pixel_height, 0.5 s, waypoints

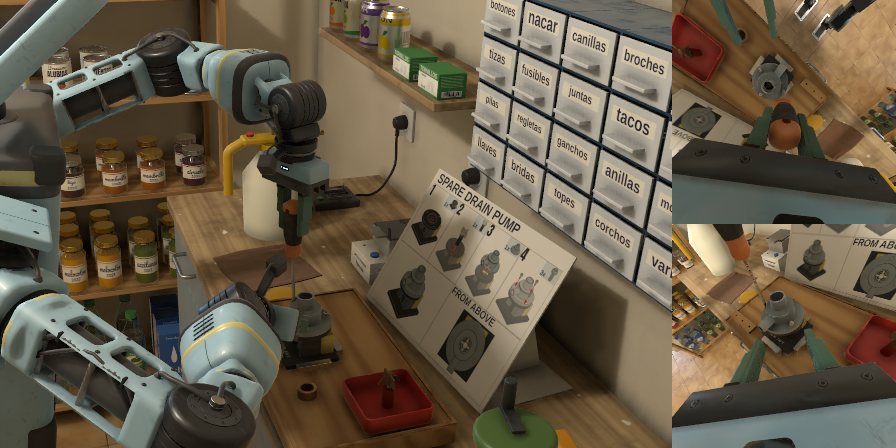R -60 726 1195, 30 53 79, 94 -1 -34, 56. L -50 608 1316, -1 100 0, -73 -1 68, 32. Base. Camera 877, 1 42 91, 100 -3 0

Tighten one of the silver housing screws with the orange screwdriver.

R283321152 L295226265501400500468 B500500500
